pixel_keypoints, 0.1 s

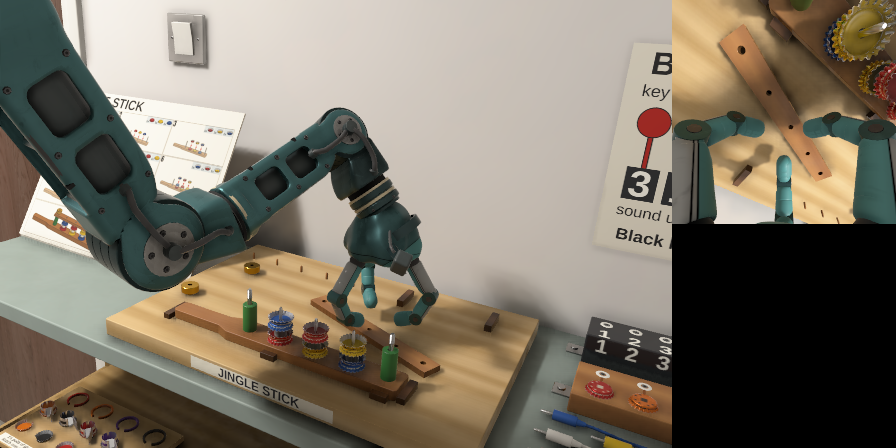R 52 126 770, -5 94 33, -93 -17 32, 48, tips 0 -32 137, 28 16 136, -28 16 136. Base. Camera 414, 5 -94 -33

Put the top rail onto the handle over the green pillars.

R544528503562663502513645503i499500500m500500500 B500500500
